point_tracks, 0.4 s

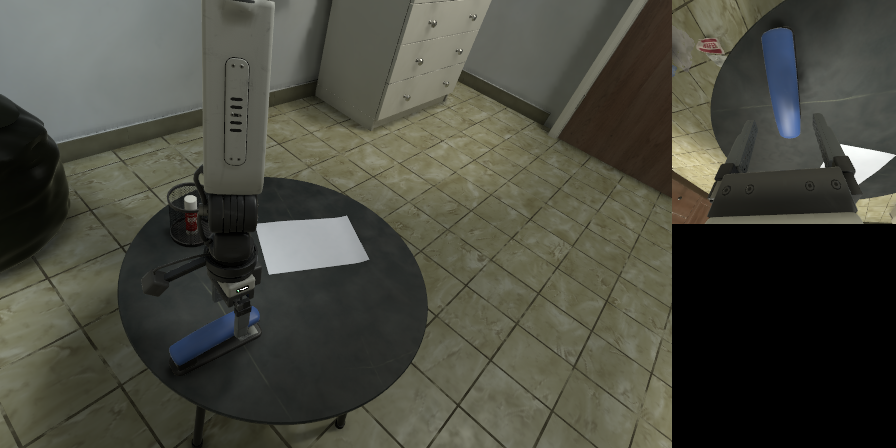R -160 130 610, -18 78 60, -59 -58 56, 64. Camera 620, 21 -72 -66
0: (230.3, 250.8, 0.537)
1: (241.3, 330.2, 0.586)
2: (216.2, 291.1, 0.633)

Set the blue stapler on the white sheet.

0: (226.4, 265.9, 0.554)
1: (237.4, 341.9, 0.602)
2: (213.2, 303.0, 0.650)
